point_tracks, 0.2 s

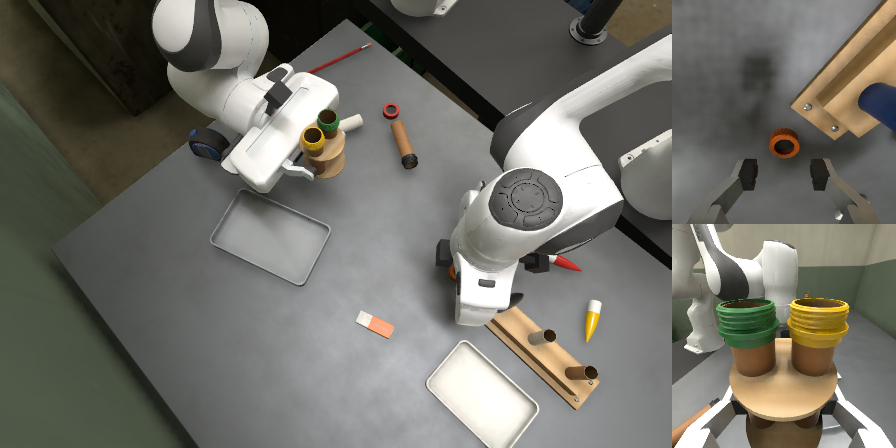R -20 -106 647, 82 53 -22, -57 78 -26, 58. L 209 70 710, 4 34 94, -13 93 -33, 46. Camera 1591, -4 -34 -94
0: (258.8, 114.6, 0.674)
1: (336.5, 133.5, 0.658)
2: (306.3, 171.9, 0.637)
10: (482.4, 244.1, 0.598)
11: (461.5, 285.7, 0.699)
12: (462.7, 246.6, 0.722)

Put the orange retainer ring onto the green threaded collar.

0: (258.9, 114.4, 0.674)
1: (335.7, 134.4, 0.657)
2: (307.2, 170.6, 0.638)
10: (481.8, 245.2, 0.605)
11: (460.8, 286.5, 0.706)
12: (461.5, 247.8, 0.728)
